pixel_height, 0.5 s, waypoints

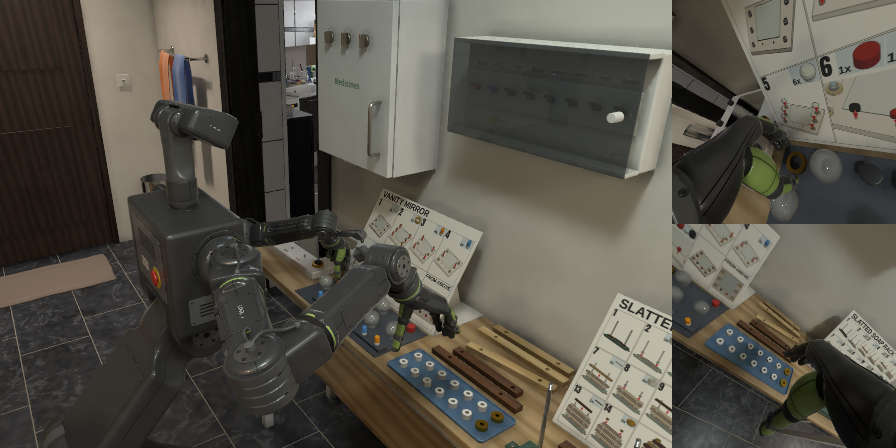R 165 624 923, -1 100 0, 84 1 55, 96, tips 15 -12 123, 21 106 124, 4 106 125, -13 107 122, -28 104 102. L 15 786 1518, 0 100 0, -30 0 -95, 41, tips 15 -19 124, 24 -75 125, 7 -75 125, -10 -40 66, -22 -39 59. Base. Camera 831, 0 38 92, 100 0 0

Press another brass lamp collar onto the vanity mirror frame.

R419336207500499499500t500500500 L340277018500500500499t500500500i500501500r500500499l501500499 B500500500
